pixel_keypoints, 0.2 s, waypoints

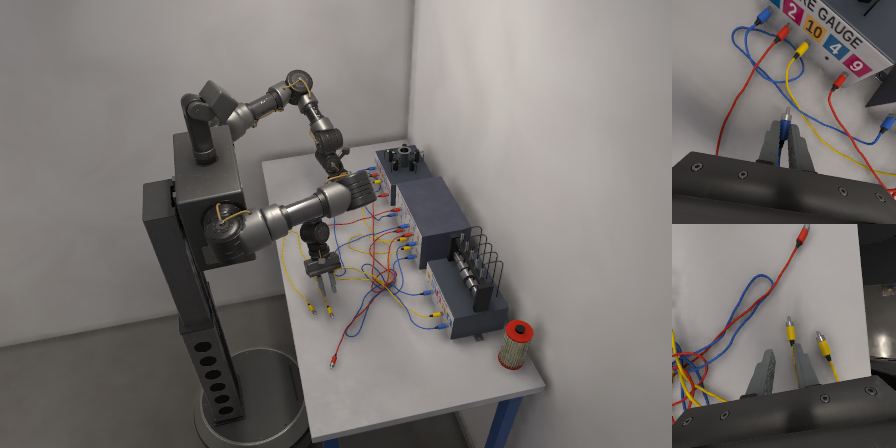R -24 222 1759, 21 94 28, -92 29 -26, 26. L 47 -151 2121, 38 45 80, 64 49 -58, 13. Base. Camera 1413, -4 -74 -67

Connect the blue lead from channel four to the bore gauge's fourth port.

R482553500495599499483604500 L512418524526446519524442516 B501500500
